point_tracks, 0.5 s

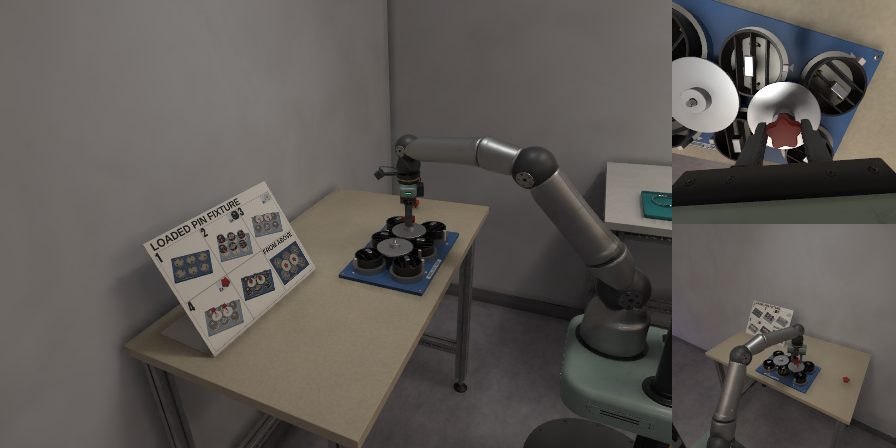R 224 -17 1387, 8 90 43, 16 -44 89, 40. Base. Camera 699, -8 -90 -43
0: (407.4, 180.8, 1.335)
1: (407.7, 221.7, 1.360)
2: (408.0, 213.4, 1.413)
base: (0.000, 0.000, 0.000)

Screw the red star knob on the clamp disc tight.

0: (407.4, 180.8, 1.335)
1: (408.1, 222.8, 1.353)
2: (407.6, 212.4, 1.420)
